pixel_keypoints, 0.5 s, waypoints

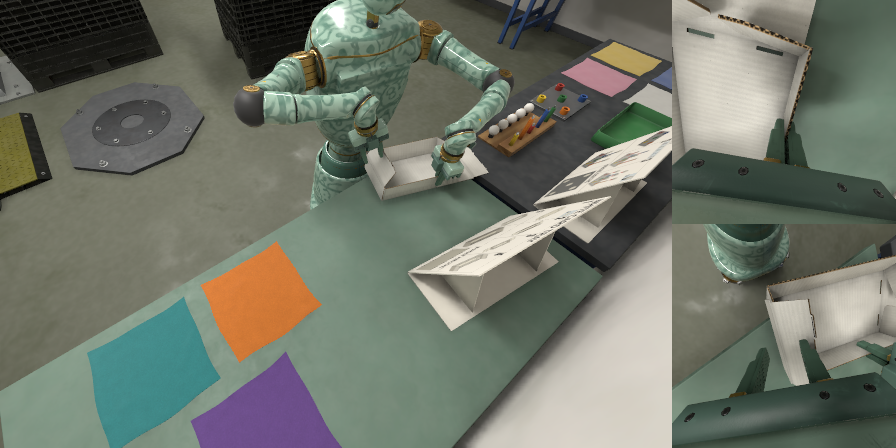R 122 -223 1004, 24 48 84, 92 -38 -5, 43. L 352 -148 1052, -2 52 85, 30 82 -49, 2. Base. Camera 818, 0 -57 -82

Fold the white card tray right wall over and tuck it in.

R532366520527411518547397517 L611401507601439509599435504 B500500500
